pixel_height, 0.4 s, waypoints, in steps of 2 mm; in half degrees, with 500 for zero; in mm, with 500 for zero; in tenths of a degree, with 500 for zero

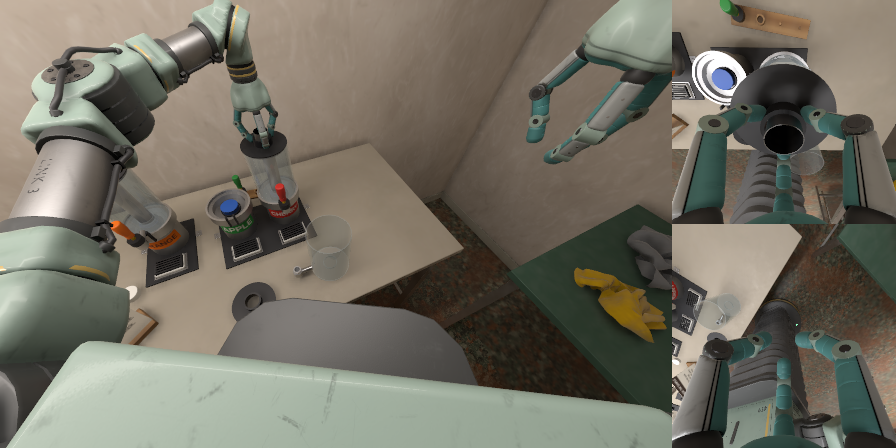R 286 173 255, 0 100 0, 50 0 -87, 32, tips 0 -24 147, 21 12 146, -21 12 146. L -206 366 564, 0 100 -1, 58 0 82, 46, tips 0 30 146, 27 -16 146, -27 -16 146. Base. Camera 1526, 0 81 59, 100 0 0

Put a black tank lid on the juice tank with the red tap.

R556142676500500500499i500500500m501501499 L261136581500500500502t500502500i502499500m499499500 B500500501
